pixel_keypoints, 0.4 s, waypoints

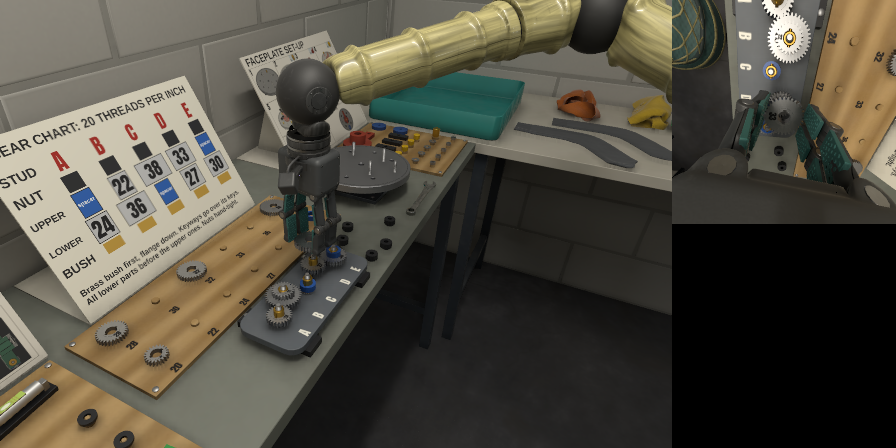R -42 15 757, -2 84 54, -79 -34 51, 46. Camera 509, 1 -85 -53

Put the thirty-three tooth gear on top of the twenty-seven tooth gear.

R475424507490531510463513503
